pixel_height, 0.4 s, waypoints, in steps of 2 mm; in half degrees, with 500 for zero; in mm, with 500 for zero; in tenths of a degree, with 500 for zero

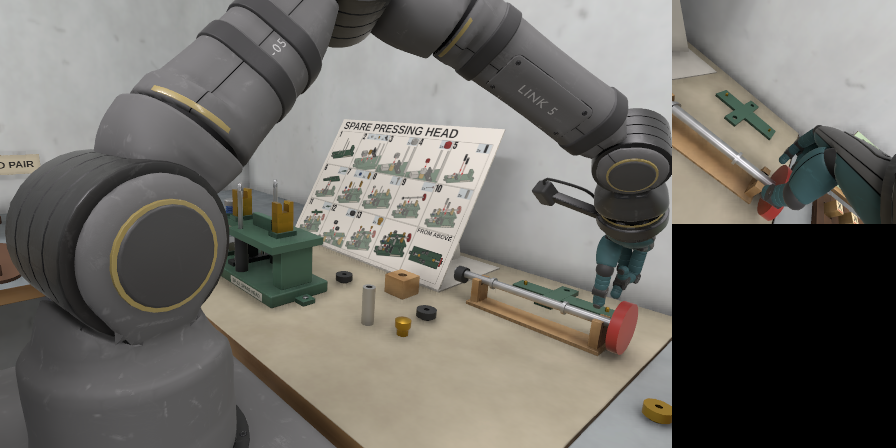R 347 219 524, -6 99 10, 81 -1 59, 20, tips 13 17 105, 13 62 105, 5 36 62. Base. Camera 1117, 1 25 97, 100 -3 0

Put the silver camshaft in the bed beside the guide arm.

R589317429500500500499t500500500i500500500m500500500 B500500500
